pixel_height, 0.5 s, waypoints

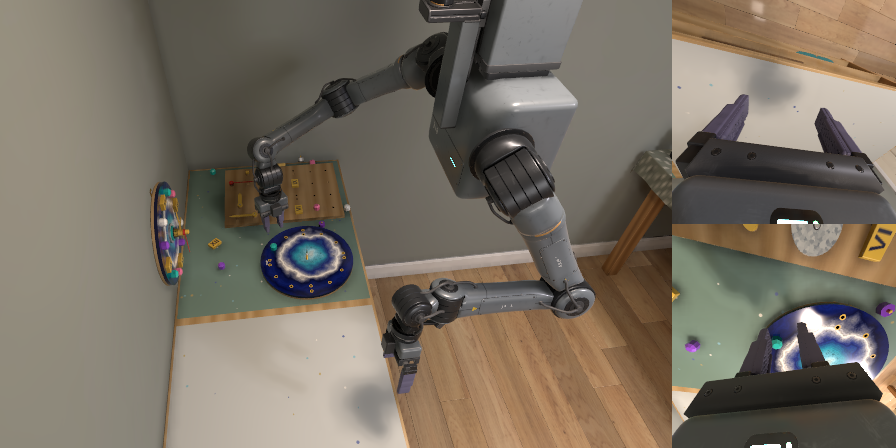R -175 1153 1130, 0 100 -1, 86 1 50, 37. L 170 1062 570, -6 98 -19, 22 -18 -96, 94. Base. Camera 1233, 2 71 70, 100 -3 0

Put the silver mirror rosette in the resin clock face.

R274201075501485499536 L395369171
